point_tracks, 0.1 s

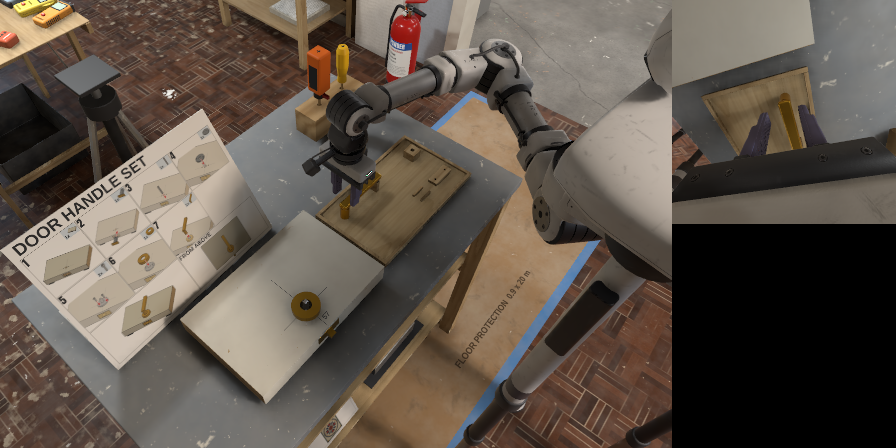R 21 -64 1085, -1 59 80, -74 -55 40, 40. Base. Camera 926, 0 -59 -81
0: (346.4, 153.2, 0.988)
1: (355.4, 200.2, 1.073)
2: (334.6, 185.5, 1.097)
base: (0.000, 0.000, 0.000)

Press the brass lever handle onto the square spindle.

0: (346.4, 154.6, 0.991)
1: (354.3, 200.6, 1.077)
2: (335.5, 187.5, 1.098)
